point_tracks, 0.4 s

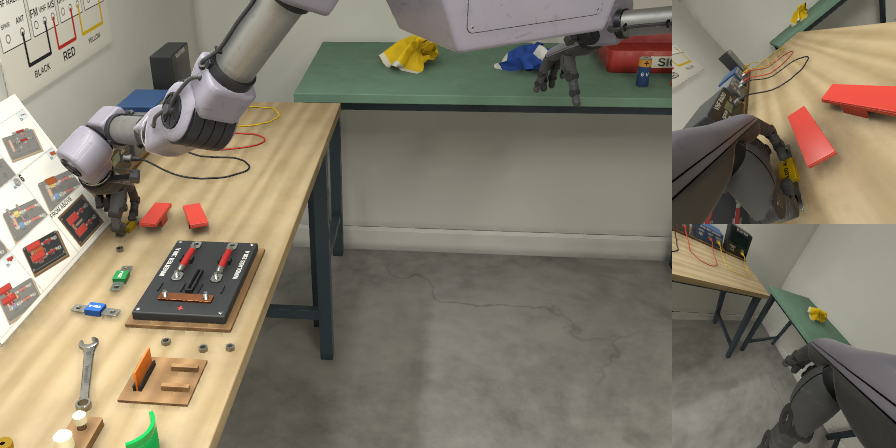R 481 -283 1700, 3 89 46, -42 -40 81, 96, tips 15 -12 123, 26 105 124, 5 106 125, -16 106 122, -40 102 103. L -413 4 1544, 3 89 45, -4 46 -89, 12, tips 16 -26 108, 22 -64 110, 5 -43 66, -11 -40 59, -27 -38 54. Base. Camera 704, -3 -89 -46
0: (562.9, 37.1, 1.645)
1: (575.0, 99.8, 1.653)
2: (540.0, 85.4, 1.747)
3: (0.015, -0.012, 0.123)
4: (0.026, 0.105, 0.124)
5: (0.005, 0.106, 0.125)
6: (-0.016, 0.106, 0.122)
7: (-0.040, 0.102, 0.103)
10: (115.5, 169.0, 1.489)
11: (122.5, 229.0, 1.530)
12: (127.1, 221.5, 1.558)
13: (0.016, -0.026, 0.108)
14: (0.022, -0.064, 0.110)
15: (0.005, -0.043, 0.066)
16: (-0.011, -0.040, 0.059)
17: (-0.027, -0.038, 0.054)
base: (0.000, 0.000, 0.000)

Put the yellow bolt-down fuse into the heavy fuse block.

0: (563.0, 37.0, 1.645)
1: (575.1, 99.7, 1.653)
2: (540.1, 85.3, 1.747)
10: (114.1, 151.4, 1.464)
11: (122.5, 211.3, 1.510)
12: (125.6, 206.7, 1.528)
13: (0.016, -0.032, 0.107)
14: (0.022, -0.058, 0.108)
15: (0.005, -0.044, 0.063)
16: (-0.011, -0.041, 0.057)
17: (-0.027, -0.039, 0.051)
